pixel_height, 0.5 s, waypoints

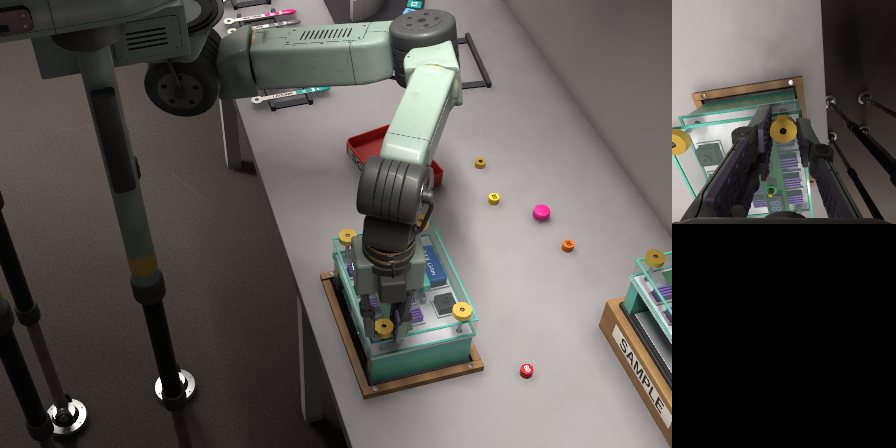R 65 1008 770, 0 100 1, -99 0 -12, 23. Base. Camera 1135, 0 73 68, 100 0 0

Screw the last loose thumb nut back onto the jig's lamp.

R383322127500499500510 B501499500
